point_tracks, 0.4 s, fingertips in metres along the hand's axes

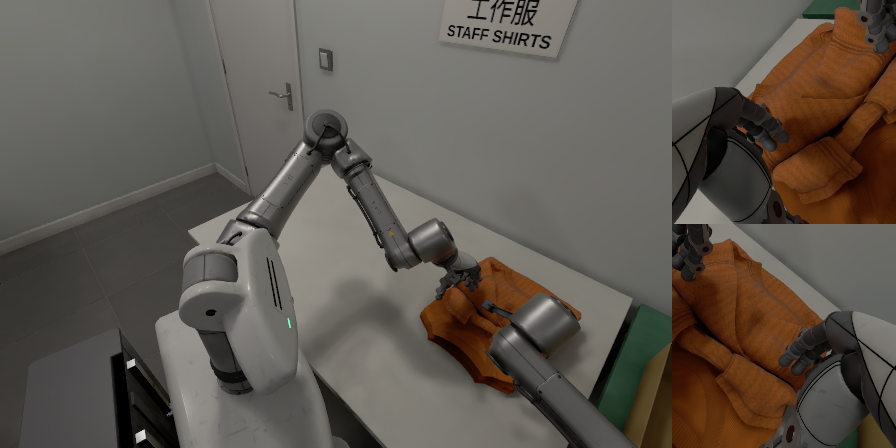R 410 266 725, 1 78 62, 73 -43 53, 79, tips 11 3 134, 25 99 136, 6 99 135, -12 99 131. L 312 174 847, 0 78 63, -91 26 -31, 79, tips 11 -3 134, 25 -98 135, 6 -98 135, -11 -99 131. Base. Camera 792, -2 -78 -63
0: (540.0, 309.3, 0.650)
1: (509.4, 357.2, 0.699)
2: (528.8, 329.3, 0.751)
3 thumb: (0.011, 0.003, 0.134)
4 index: (0.025, 0.099, 0.136)
5 middle: (0.006, 0.099, 0.135)
6 ring: (-0.012, 0.099, 0.131)
10: (466.5, 257.1, 0.772)
11: (439.5, 296.3, 0.832)
12: (470.0, 284.1, 0.863)
13 thumb: (0.011, -0.003, 0.134)
14 index: (0.025, -0.098, 0.135)
15 middle: (0.006, -0.098, 0.135)
16 ring: (-0.011, -0.099, 0.131)
base: (0.000, 0.000, 0.000)

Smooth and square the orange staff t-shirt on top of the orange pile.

0: (536.8, 305.9, 0.661)
1: (508.7, 354.9, 0.706)
2: (523.6, 325.3, 0.764)
3 thumb: (0.011, 0.004, 0.134)
4 index: (0.025, 0.098, 0.136)
5 middle: (0.006, 0.098, 0.135)
10: (470.3, 260.0, 0.770)
11: (441.8, 298.2, 0.831)
12: (473.8, 288.0, 0.858)
13 thumb: (0.011, -0.004, 0.134)
